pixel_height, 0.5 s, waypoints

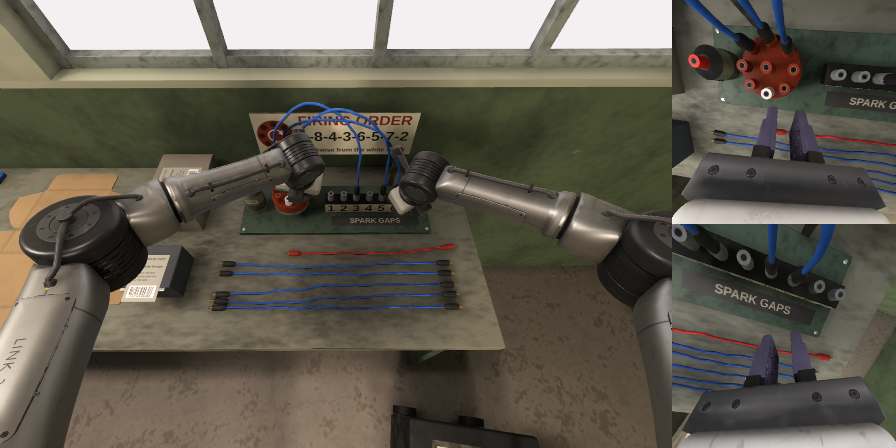R 167 572 413, 1 95 32, 87 -17 46, 19. L -90 547 435, -14 94 32, 98 17 -9, 19. Base. Head 0 58. Camera 709, 0 85 53, 100 0 0

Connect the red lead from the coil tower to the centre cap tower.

R423214134472464462500 L294207149461545531500 B500500501
